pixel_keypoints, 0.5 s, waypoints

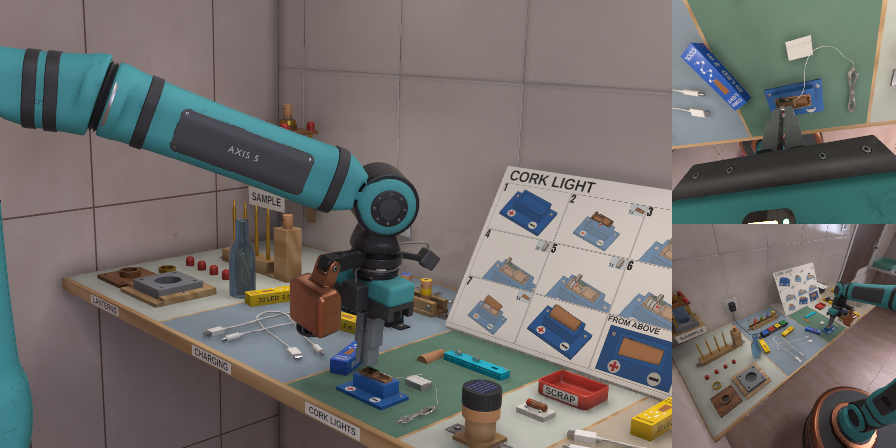R 43 180 1200, -8 95 29, 65 27 -71, 5. Camera 491, 1 -98 -22

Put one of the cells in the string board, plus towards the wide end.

R537582503522697504536709502
